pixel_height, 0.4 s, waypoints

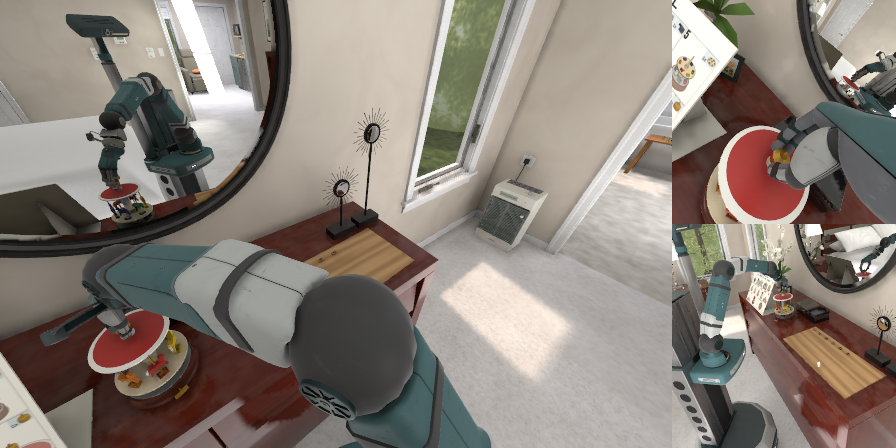R -430 467 268, -11 99 -13, -81 -1 59, 17, tips 14 31 124, 24 60 125, 6 65 125. Base. Camera 675, 0 60 80, 100 0 0

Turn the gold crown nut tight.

R121327209510483493487t500502500i500500500m500499500 B500500500
